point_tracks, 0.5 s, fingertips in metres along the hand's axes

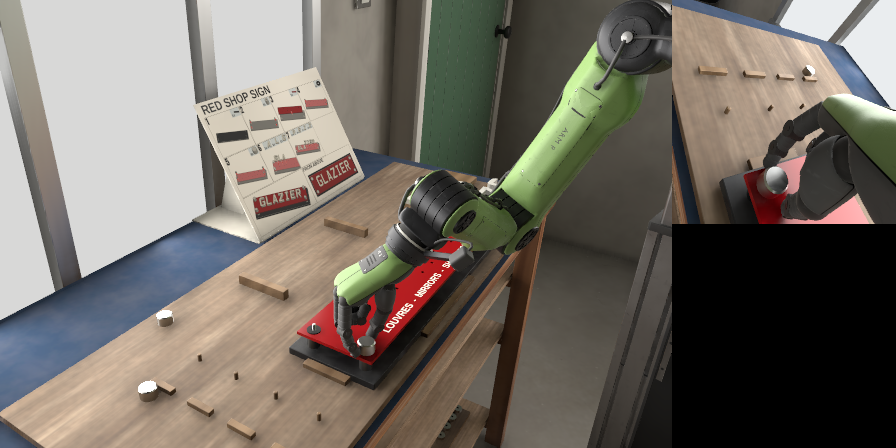R 38 161 817, -1 89 45, -98 7 -16, 6, tips -1 32 124, 31 61 125, 7 44 72, -10 42 64. Base. Camera 579, 1 -89 -45
0: (364.8, 264.8, 0.763)
1: (371.3, 338.0, 0.819)
2: (353.3, 339.9, 0.815)
3 thumb: (-0.001, 0.032, 0.124)
4 index: (0.031, 0.061, 0.125)
5 middle: (0.007, 0.044, 0.072)
6 ring: (-0.010, 0.042, 0.064)
base: (0.000, 0.000, 0.000)

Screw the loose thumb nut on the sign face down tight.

0: (364.9, 264.8, 0.763)
1: (369.3, 338.2, 0.819)
2: (355.2, 339.7, 0.815)
3 thumb: (0.011, 0.043, 0.124)
4 index: (0.023, 0.048, 0.122)
5 middle: (0.007, 0.044, 0.071)
6 ring: (-0.010, 0.042, 0.063)
